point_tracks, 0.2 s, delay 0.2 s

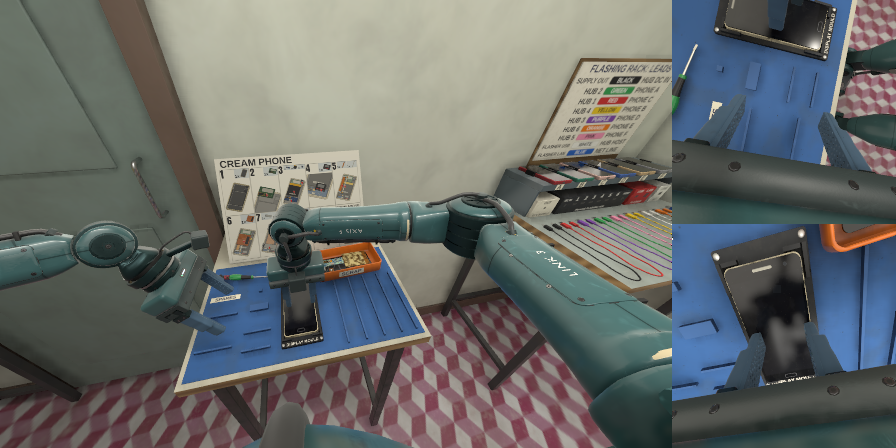R -82 172 519, 0 82 57, 98 -12 17, 44. L -224 163 440, 48 65 58, 20 57 -80, 80. Base. Camera 477, 0 -82 -58
0: (294.1, 259.8, 0.450)
1: (285.6, 299.8, 0.514)
2: (313.2, 295.0, 0.524)
10: (163.8, 274.4, 0.369)
11: (214.9, 330.2, 0.400)
12: (225.4, 286.0, 0.479)
base: (0.000, 0.000, 0.000)

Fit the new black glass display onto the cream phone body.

0: (323.3, 243.8, 0.436)
1: (302.3, 288.3, 0.496)
2: (346.3, 281.1, 0.513)
10: (164.1, 274.4, 0.369)
11: (215.1, 330.4, 0.399)
12: (225.6, 286.1, 0.479)
